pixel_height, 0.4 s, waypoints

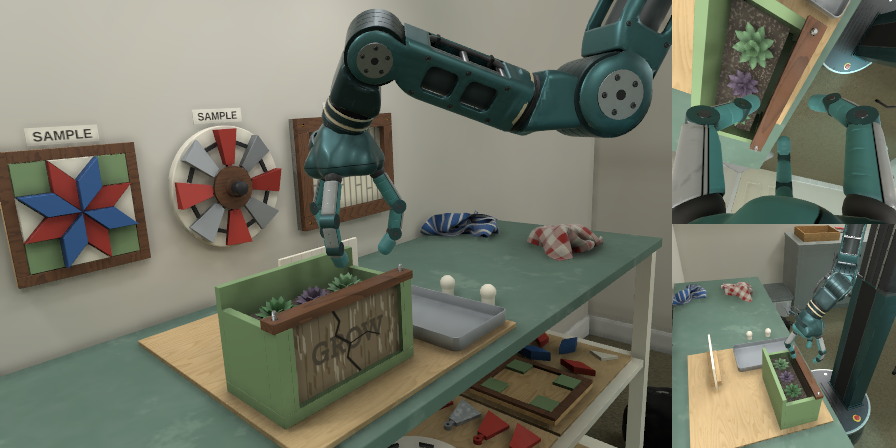R 10 160 614, 3 100 -2, 62 -3 -79, 65, tips 0 -41 153, 36 21 153, -35 20 152. Base. Camera 361, -1 21 98, 100 7 0

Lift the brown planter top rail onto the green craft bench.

R344261185501490502499t500500500i500500500m499500500 B500500499
